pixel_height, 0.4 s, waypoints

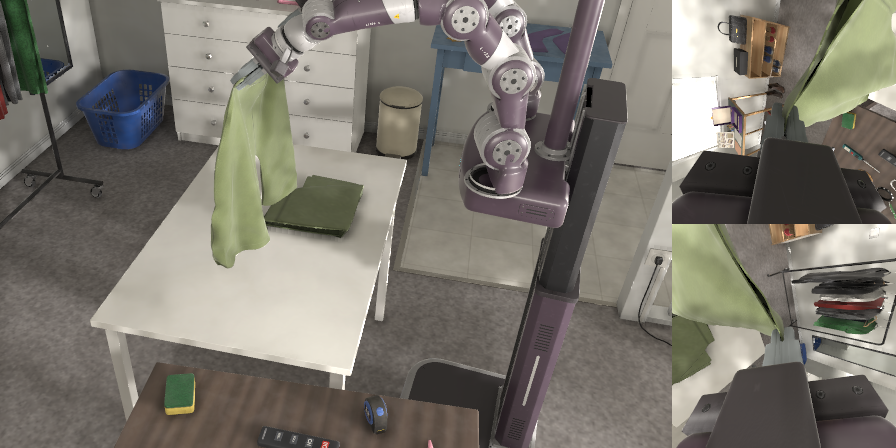R -105 592 1635, -75 64 17, -62 -77 14, 3. L -180 593 1314, -73 66 15, 65 75 -13, 7. Base. Camera 1264, 2 59 81, 100 -3 0

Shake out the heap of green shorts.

R284026673500500500497 L239079672500500500497
